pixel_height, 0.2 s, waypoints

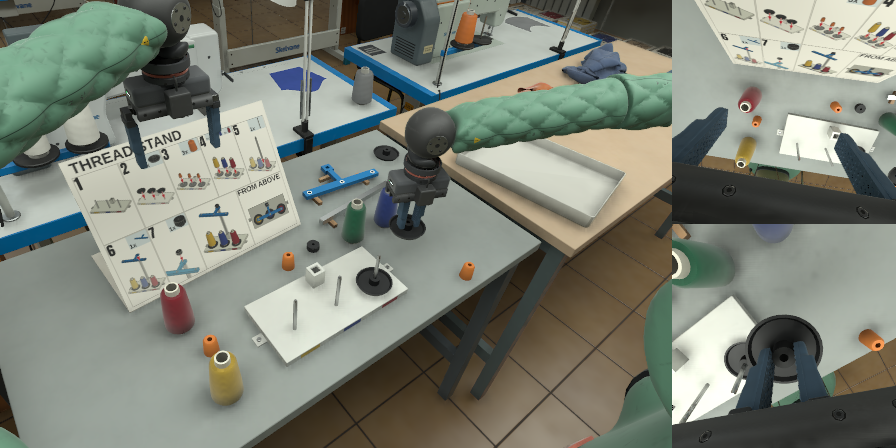R 199 614 707, 0 100 0, 96 0 28, 22. L -218 417 623, 0 100 0, 81 0 59, 110. Base. Camera 745, 5 67 74, 100 -8 0

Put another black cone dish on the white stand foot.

R391228141500500500495 L178147329500500500500 B500500500
